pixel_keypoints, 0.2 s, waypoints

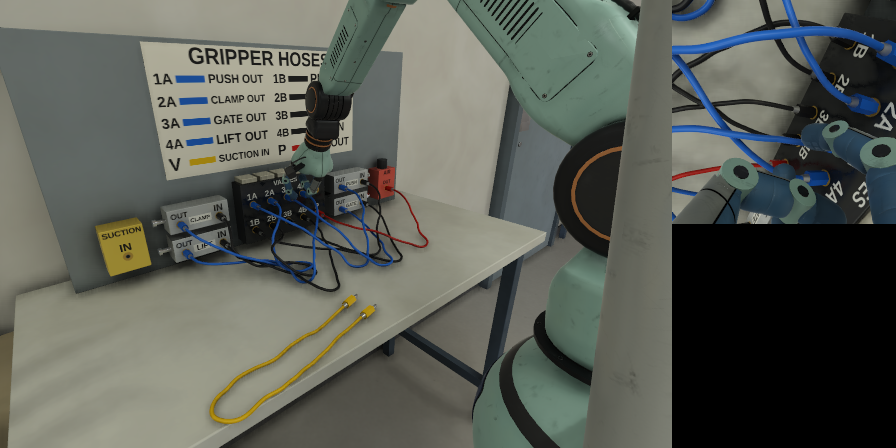R -80 -68 871, -25 71 65, -47 -68 56, 33, tips 0 28 102, 19 12 147, -20 11 147. Base. Camera 413, -1 -93 -37

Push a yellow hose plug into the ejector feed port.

R482393438478473430472450449t500500499i500500500m500500500
